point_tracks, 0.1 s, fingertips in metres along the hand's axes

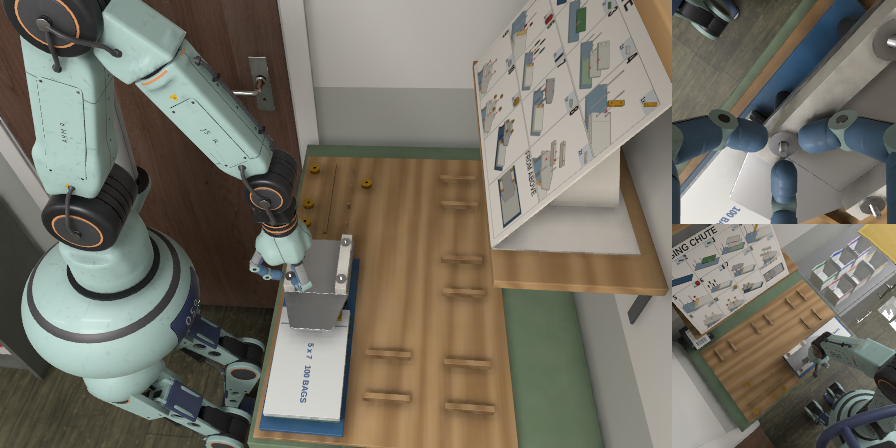R -83 97 1027, 6 64 76, 100 -9 0, 23, tips 0 -20 133, 17 9 132, -16 9 132. Base. Camera 932, -6 -65 -76
0: (281.5, 234.7, 0.935)
1: (278.3, 276.6, 1.027)
2: (301.5, 274.5, 1.027)
3 thumb: (0.000, -0.020, 0.133)
4 index: (0.017, 0.009, 0.132)
5 middle: (-0.016, 0.009, 0.132)
base: (0.000, 0.000, 0.000)

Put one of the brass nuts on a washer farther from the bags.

0: (281.5, 234.6, 0.935)
1: (277.5, 276.6, 1.026)
2: (302.3, 274.4, 1.027)
3 thumb: (0.000, -0.021, 0.132)
4 index: (0.018, 0.010, 0.132)
5 middle: (-0.017, 0.010, 0.132)
